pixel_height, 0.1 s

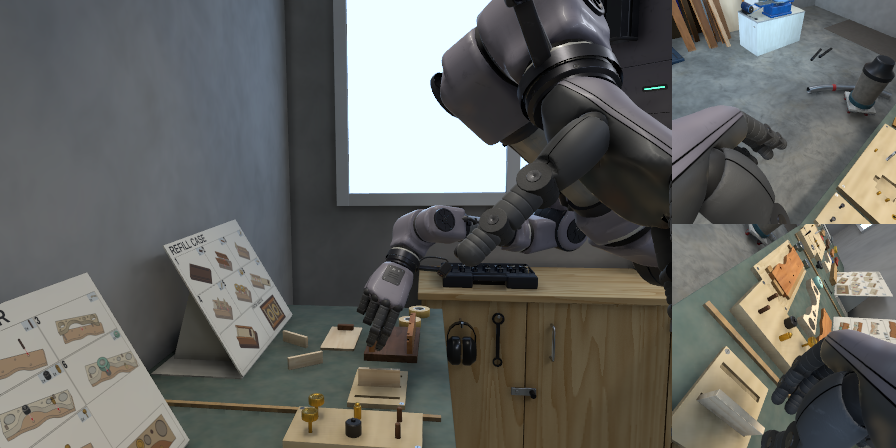R 72 342 989, -36 93 8, -24 0 -97, 24, tips 15 27 125, 22 66 125, 5 66 125, -11 40 66, -27 38 59. L 126 73 291, -54 77 -35, -75 -25 61, 96, tips 15 12 123, 26 -105 124, 5 -106 125, -16 -106 122, -40 -102 103. Base. Camera 439, 0 13 99, 100 2 0

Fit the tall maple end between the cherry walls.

R378344088500493499500t500500500i500500500m500500500r500500500l500500499 L573284366500500500500 B500500500
